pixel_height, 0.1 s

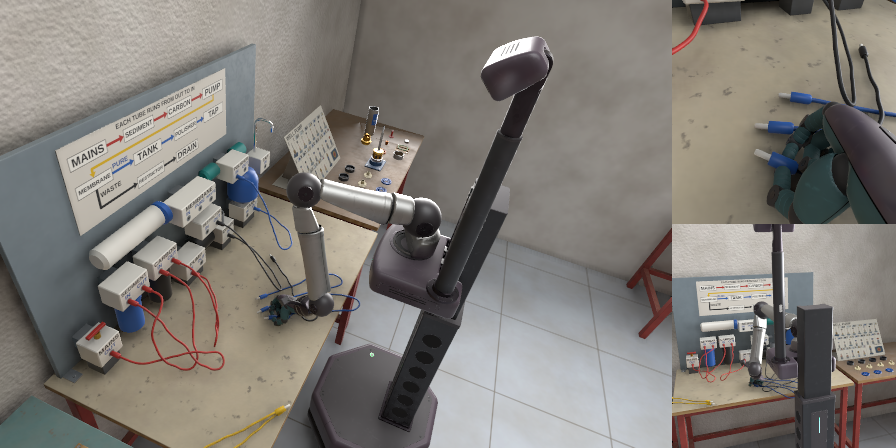R -47 1165 930, -44 88 -18, -37 0 93, 0, tips 19 37 105, 18 58 107, 6 43 68, -10 40 61, -21 40 55. Base. Camera 1161, 9 62 78, 99 -14 0

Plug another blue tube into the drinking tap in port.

R271319000500500500500t501518489i504479488m500500498r500501497l500500499
